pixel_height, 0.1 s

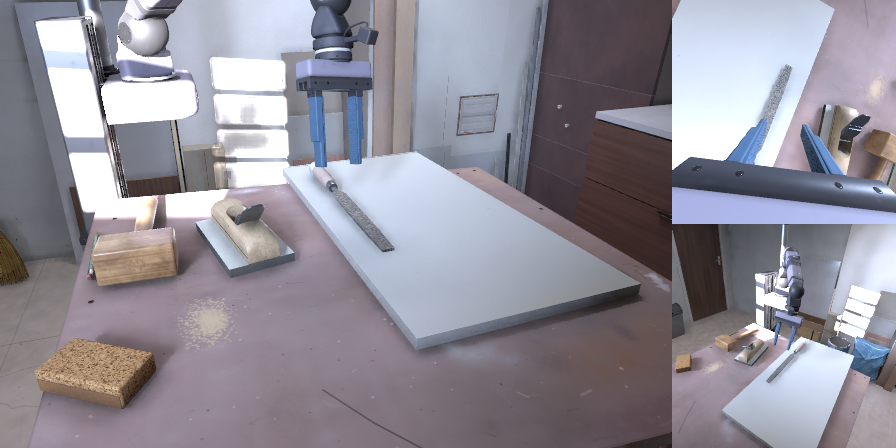R 2 271 844, 4 96 -27, -83 -12 -54, 63. Camera 402, 0 43 90, 100 1 0

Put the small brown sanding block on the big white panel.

R327148157495483507505
